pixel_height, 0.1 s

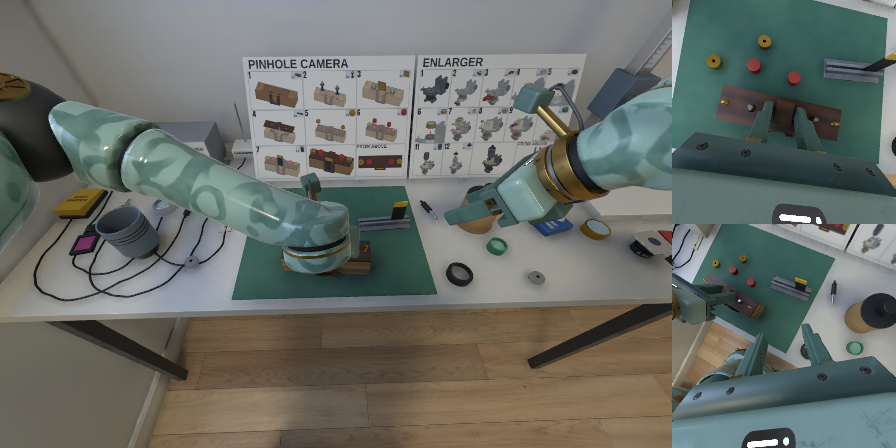R 193 279 275, -35 84 42, 76 -1 65, 49. L -19 406 299, 2 84 55, 100 0 -5, 31. Base. Head 2 49. Camera 474, 0 76 66, 100 0 0

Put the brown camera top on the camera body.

R465206196 L325244068500500500507 B500500500
